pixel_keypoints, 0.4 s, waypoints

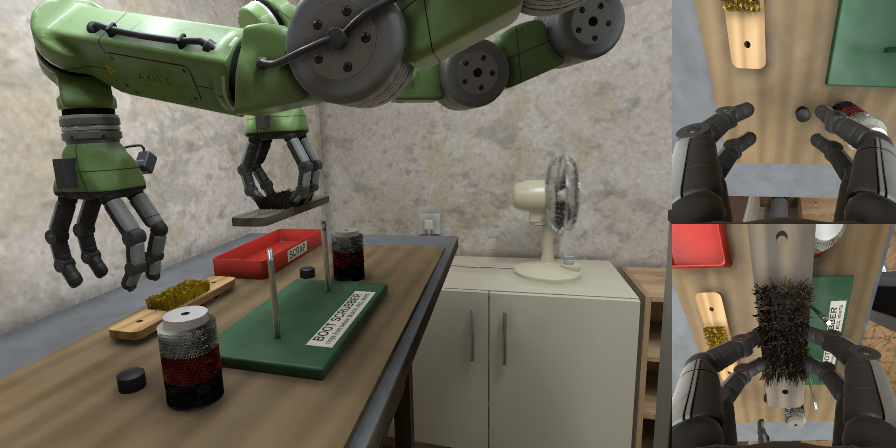R -84 -44 718, 6 98 17, 94 1 -35, 41, tips 18 -28 145, 18 29 146, -18 29 146, -18 -28 146. L -260 56 533, 6 98 18, 94 1 -34, 63, tips 18 40 147, 18 -39 146, -18 -40 147, -18 39 146. Base. Camera 267, -6 -98 -18

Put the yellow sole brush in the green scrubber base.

R431367686426464677447463688t500539480i500446466m500447467r500553467 L308431686344559682295556677t500500500i500500500m500500500r500500500 B500500500
